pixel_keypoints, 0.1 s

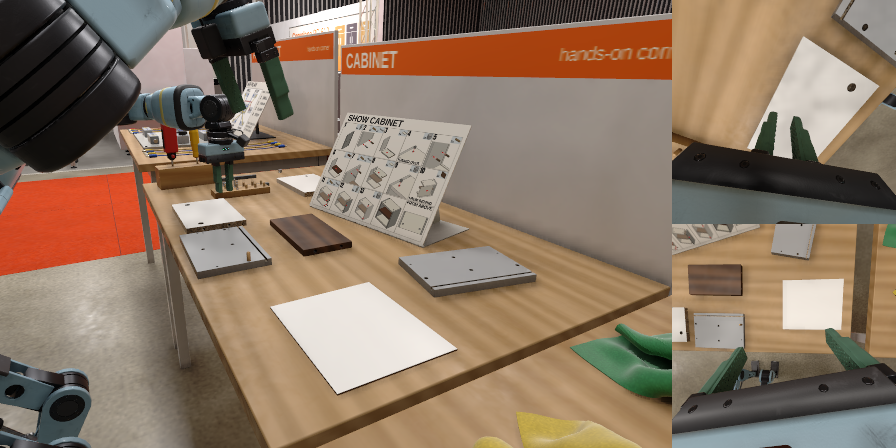R -106 -162 590, 25 81 52, 66 25 -71, 110. L -304 -100 1176, -1 95 32, -73 21 -65, 20. Base. Camera 1139, 1 -94 -33

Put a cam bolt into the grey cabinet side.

R388182500399319500449327500 L383374542380438543393435540 B500500500
